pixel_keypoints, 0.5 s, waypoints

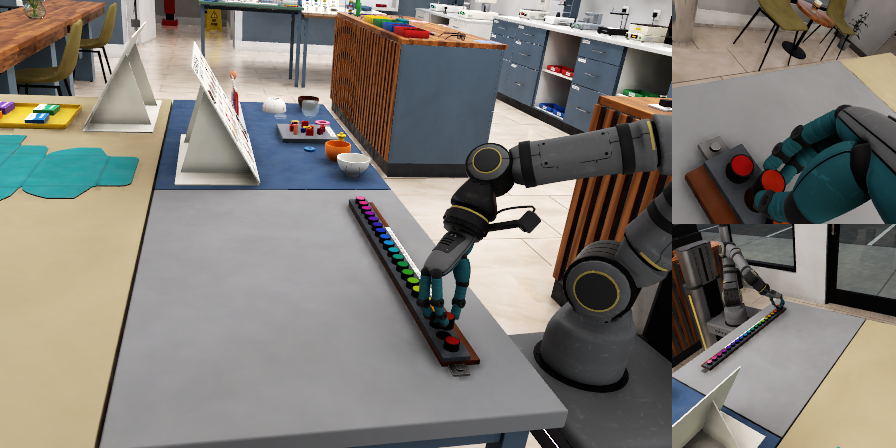R 154 126 825, 7 98 19, -83 16 -53, 14, tips 13 25 104, 20 51 106, 5 52 105. Base. Camera 1280, 7 -92 -40

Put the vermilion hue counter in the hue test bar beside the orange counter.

R604523509613645503602651512t501508498i499495498m500495498 B500500501
